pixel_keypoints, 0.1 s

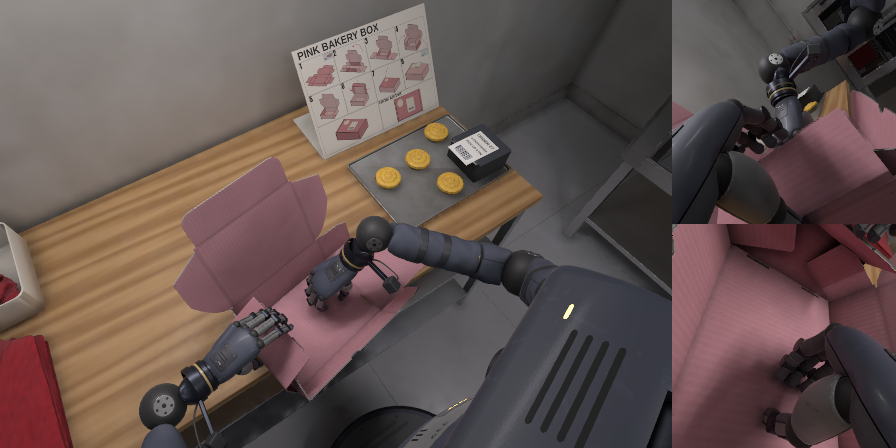R -8 176 967, 1 53 85, -88 40 -24, 28, tips 15 25 124, 21 68 125, 4 69 125, -13 69 122, -28 71 109. L -121 231 825, 48 3 88, -55 79 27, 89, tips 15 14 122, 21 -91 126, 4 -90 125, -13 -90 122, -28 -94 107. Base. Camera 1728, 0 -54 -84

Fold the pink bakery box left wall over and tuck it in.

R496582510508606510485623507t497493501i501507502m500500500r500500500l500500500 L390704501424700500447649494t500498501i500511500m500511500r500510500l500510502 B500500500
